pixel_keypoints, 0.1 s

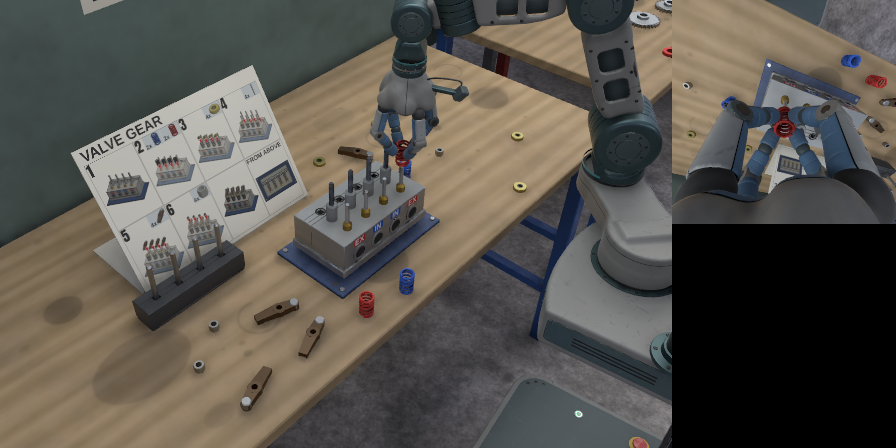R 128 -150 1351, 0 75 67, -92 26 -28, 23, tips 0 -21 157, 21 0 157, 0 22 157, -21 0 157. Base. Camera 996, -1 -75 -67

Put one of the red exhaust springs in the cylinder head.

R570301502573380500560385504t500509496i485500493m500485493r514500493
